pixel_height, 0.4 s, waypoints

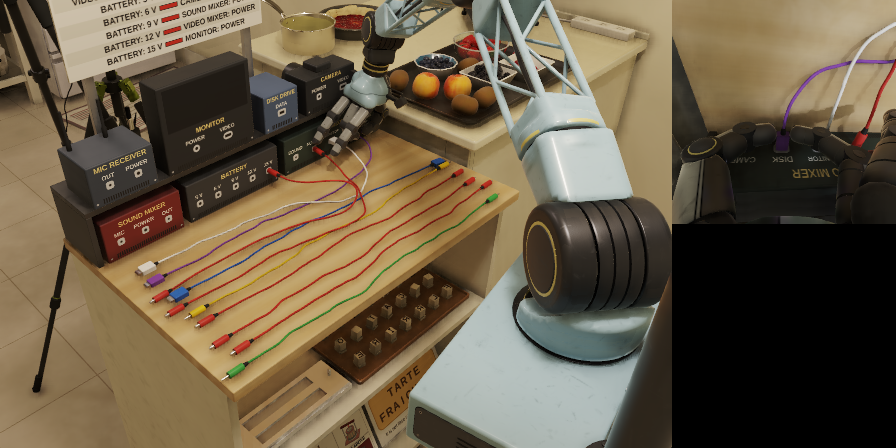R 55 789 1468, -18 98 4, -68 -9 -73, 16, tips 0 -22 158, 30 125 157, 0 18 160, -30 124 157. Camera 832, 0 59 81, 100 0 0

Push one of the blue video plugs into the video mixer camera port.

R392129094501549501499t500502501i500500500m500500500r500500500
